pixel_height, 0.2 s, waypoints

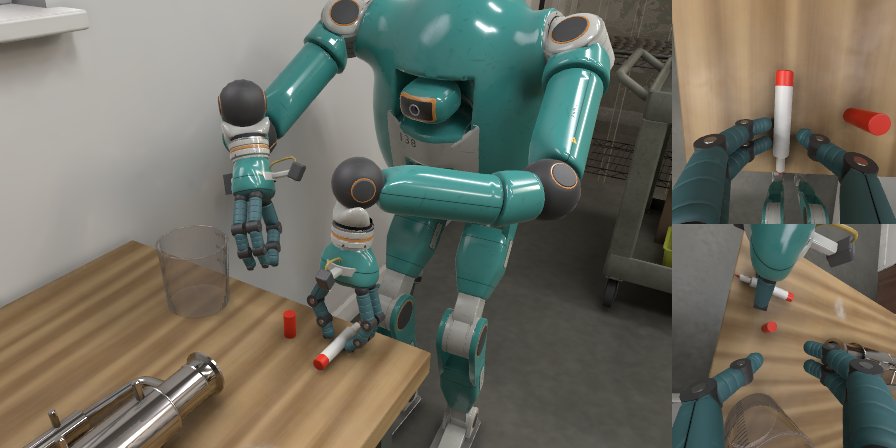R -101 450 768, 16 85 -51, -27 -46 -85, 44, tips 0 -32 145, 12 29 147, -12 29 147. L 15 552 716, -8 99 -13, -85 0 53, 26, tips 0 23 145, 12 -21 146, -12 -21 146. Camera 570, 1 46 89, 100 -1 0

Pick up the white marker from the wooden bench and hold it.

R264256120500500500501t500501500i500501500m500501500 L341334017500500500502t500500500i500501500m500498502
